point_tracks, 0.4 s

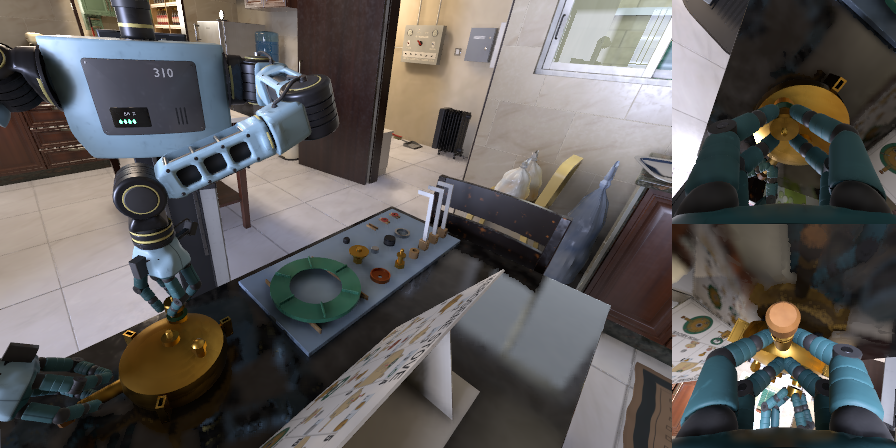R -375 257 478, 66 39 65, -67 -8 73, 14, tips 18 -16 130, 19 14 130, -19 5 131, -19 -5 131. L -299 141 560, -6 86 51, 96 19 -21, 10, tips 19 13 130, 19 -13 130, -19 -12 130, -19 14 130. Base. Camera 1302, 5 -86 -51
0: (-11.1, 383.3, 0.401)
1: (96.4, 392.5, 0.466)
2: (94.3, 382.0, 0.491)
3: (0.018, -0.016, 0.130)
4: (0.019, 0.014, 0.130)
5: (-0.019, 0.005, 0.131)
6: (-0.019, -0.005, 0.131)
10: (156.2, 245.9, 0.499)
11: (178.8, 301.8, 0.556)
12: (165.0, 297.8, 0.563)
13: (0.019, 0.013, 0.130)
14: (0.019, -0.013, 0.130)
15: (-0.019, -0.012, 0.130)
16: (-0.019, 0.014, 0.130)
base: (0.000, 0.000, 0.000)

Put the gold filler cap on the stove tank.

0: (-11.2, 383.0, 0.401)
1: (95.8, 389.9, 0.471)
2: (94.6, 383.9, 0.486)
3: (0.018, -0.003, 0.125)
4: (0.022, -0.007, 0.120)
5: (-0.019, -0.017, 0.119)
6: (-0.019, 0.017, 0.119)
10: (157.8, 251.5, 0.505)
11: (177.9, 305.4, 0.564)
12: (168.7, 302.8, 0.568)
13: (0.019, 0.008, 0.128)
14: (0.019, -0.006, 0.127)
15: (-0.019, -0.004, 0.127)
16: (-0.018, 0.006, 0.127)
